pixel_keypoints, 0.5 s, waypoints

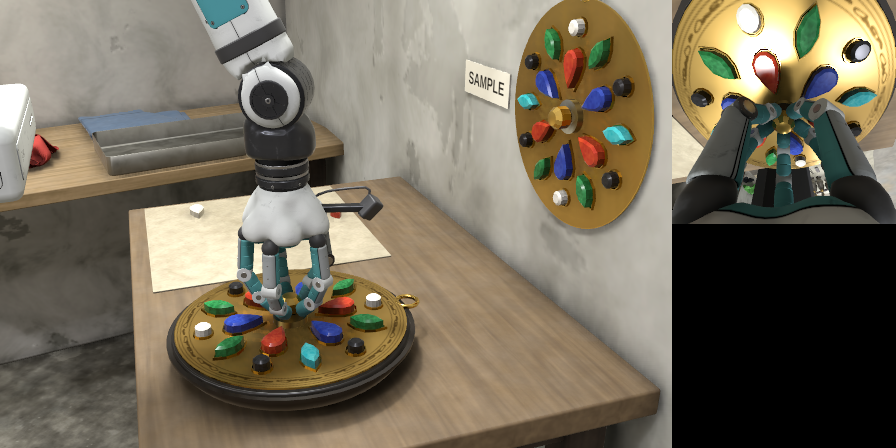R -55 92 840, 3 92 39, -81 25 -53, 22, tips 0 -19 146, 18 -6 146, 11 15 146, -12 16 146, -18 -6 146. Base. Camera 470, -3 -92 -38

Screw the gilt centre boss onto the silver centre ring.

R448474502472611489434614512t500499500i503499500m502502500r500501500l499500500 B500500500
